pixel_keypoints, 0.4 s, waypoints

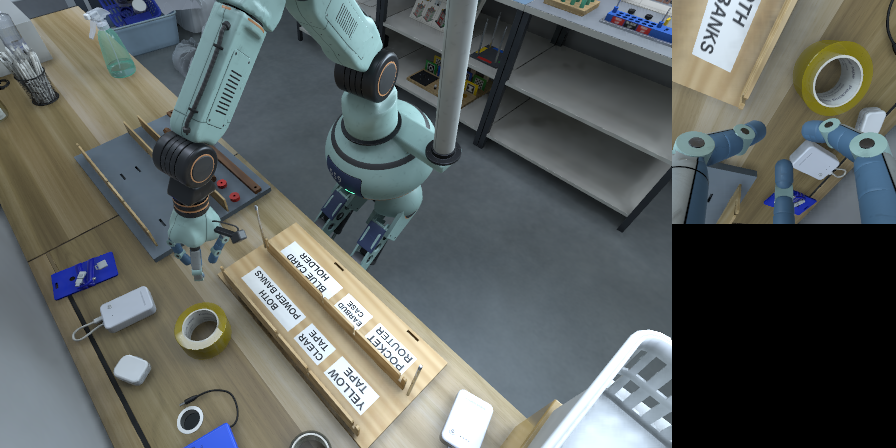R -275 80 808, -14 73 67, -73 38 -57, 38, tips 0 -27 147, 23 14 147, -24 14 146. Base. Camera 810, 0 -63 -78

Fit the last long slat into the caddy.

R297449561324505557294523555t500499500i500500500m499500500 B500500500
